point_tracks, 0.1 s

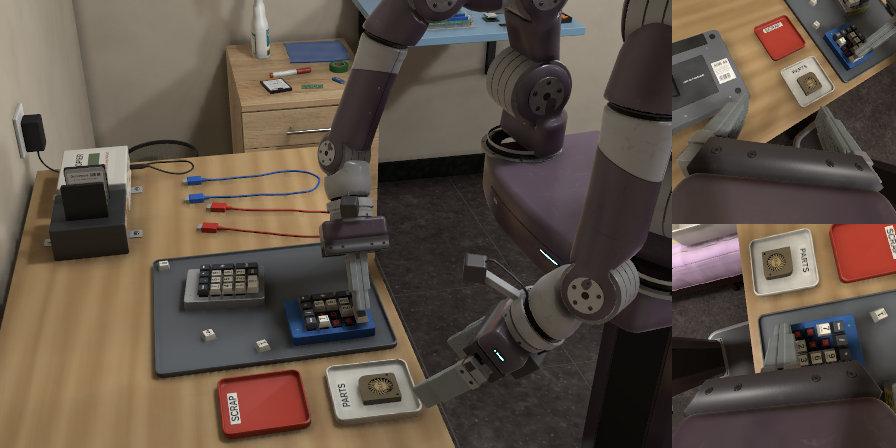R 37 115 1257, 11 99 -12, -98 9 -16, 0. L 128 169 1001, -61 48 63, 48 -42 77, 94. Base. Camera 791, 0 -86 -51
0: (350.8, 221.0, 1.271)
1: (366.7, 300.8, 1.259)
2: (353.4, 302.3, 1.256)
10: (521.2, 325.9, 0.925)
11: (462.3, 341.6, 1.045)
12: (425.4, 395.0, 0.956)
base: (0.000, 0.000, 0.000)

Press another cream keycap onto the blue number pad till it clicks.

0: (350.8, 225.4, 1.274)
1: (366.7, 305.1, 1.262)
2: (353.4, 306.5, 1.259)
10: (520.3, 325.9, 0.924)
11: (461.7, 341.7, 1.045)
12: (424.7, 395.3, 0.956)
